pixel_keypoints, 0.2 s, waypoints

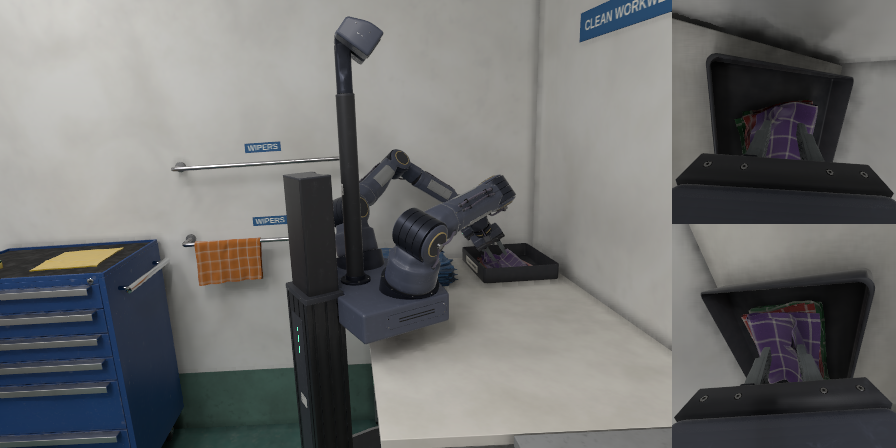R 626 118 1722, 58 72 38, -81 54 21, 36. L 624 88 1847, 58 78 24, 81 -57 -13, 36. Base. Camera 1420, -7 -97 -22

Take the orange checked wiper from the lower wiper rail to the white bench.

R644501494665528494652540494 L632487496 B500500500
